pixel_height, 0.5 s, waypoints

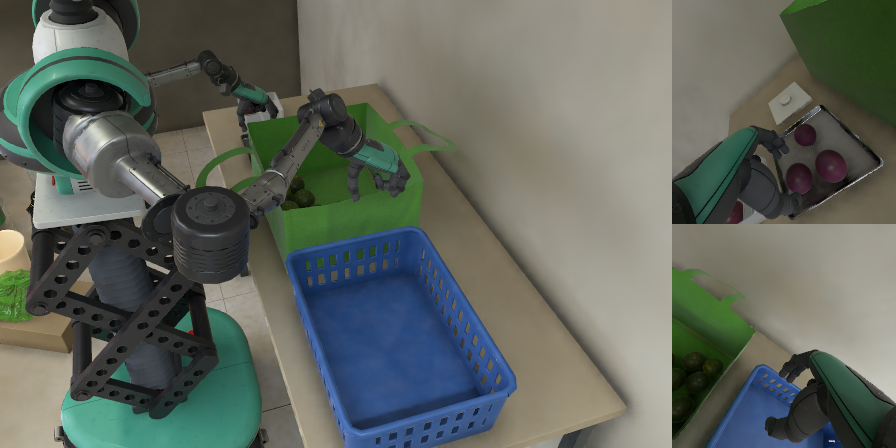R 70 718 907, 0 100 -1, 96 0 29, 58, tips 15 10 125, 24 83 125, 6 83 126, -10 41 66, -21 39 60. L -223 920 1462, -1 100 -1, -96 -1 -29, 56, tips 15 -11 124, 24 -82 125, 6 -83 125, -10 -40 66, -21 -39 59. Base. Camera 990, 0 66 75, 100 0 0

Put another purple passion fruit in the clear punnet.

R374190272500500500501t500500500i500499500m500501500r500500500l500500500 L257135035500500500501t500500500i500500500m500500500l500500500 B500500500
